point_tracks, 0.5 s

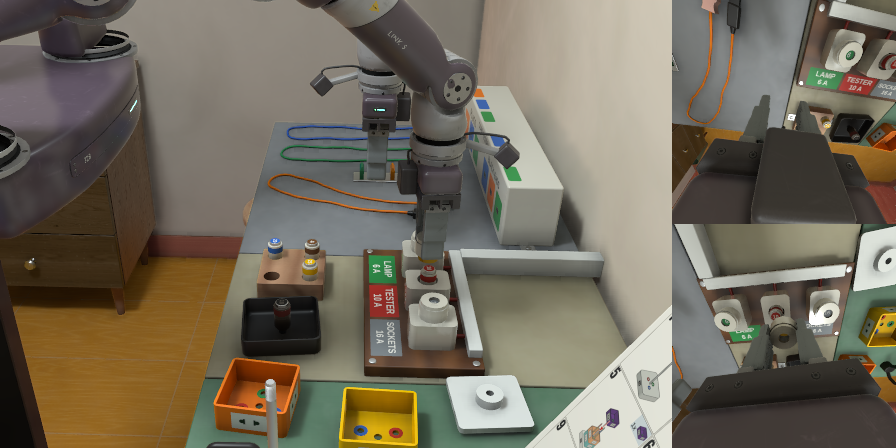R 125 24 966, -1 87 48, 7 48 -87, 35. L 63 -91 1118, -2 87 49, -4 48 -87, 39. Base. Camera 620, 1 -87 -49
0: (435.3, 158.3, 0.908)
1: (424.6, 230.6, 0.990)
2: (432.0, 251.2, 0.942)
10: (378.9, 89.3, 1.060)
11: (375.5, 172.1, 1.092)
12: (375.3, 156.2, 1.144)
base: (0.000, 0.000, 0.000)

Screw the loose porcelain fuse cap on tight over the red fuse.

0: (435.6, 165.8, 0.927)
1: (424.4, 237.5, 1.005)
2: (434.1, 254.3, 0.966)
10: (369.1, 77.6, 1.088)
11: (365.7, 158.5, 1.121)
12: (365.9, 143.5, 1.173)
